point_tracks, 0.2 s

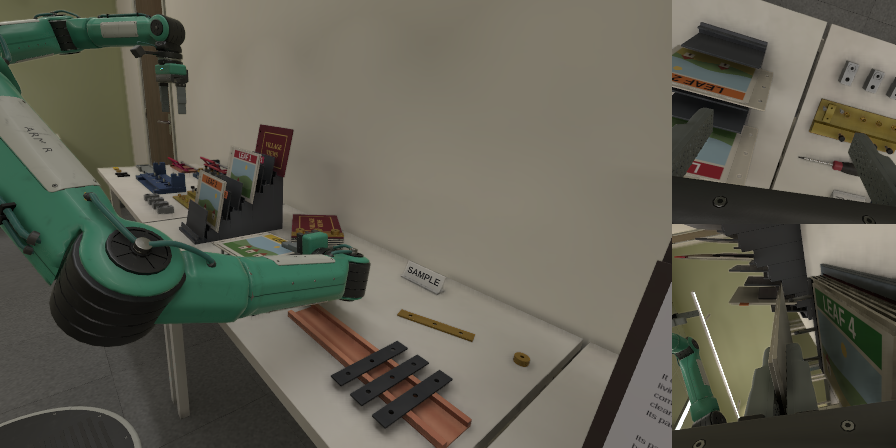R -108 55 798, -63 -18 76, 0 97 23, 5. L -484 -343 1058, -6 95 31, -71 -26 66, 110. Base. Camera 395, 6 -95 -31
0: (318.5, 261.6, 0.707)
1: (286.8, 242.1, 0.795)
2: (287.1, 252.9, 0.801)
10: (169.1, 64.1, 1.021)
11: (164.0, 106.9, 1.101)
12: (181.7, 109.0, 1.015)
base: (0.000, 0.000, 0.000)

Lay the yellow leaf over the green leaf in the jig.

0: (318.2, 261.1, 0.707)
1: (286.6, 242.7, 0.796)
2: (286.9, 251.3, 0.801)
10: (169.0, 64.0, 1.021)
11: (163.9, 106.9, 1.101)
12: (181.7, 108.9, 1.015)
